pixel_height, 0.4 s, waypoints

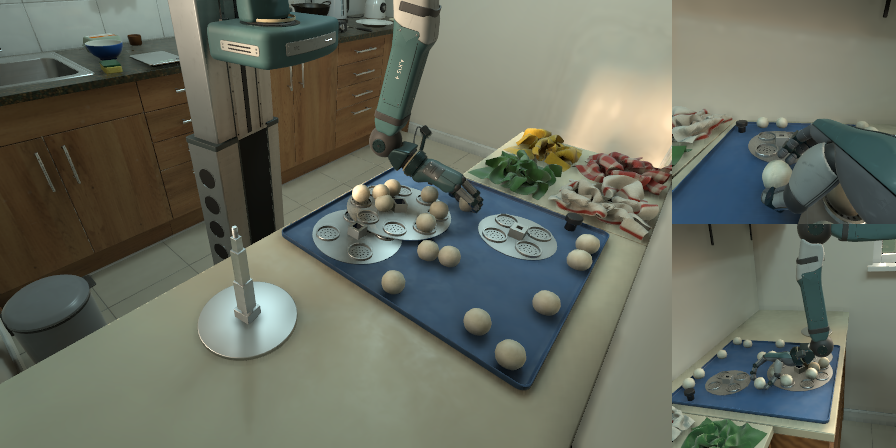R 320 462 744, 69 72 8, 37 -26 -89, 46, tips 15 16 124, 21 77 125, 4 77 125. Base. Camera 494, 2 59 81, 100 -3 0

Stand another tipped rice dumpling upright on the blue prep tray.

R467196040501500502503t500499500i500502500m500502500 B500500500
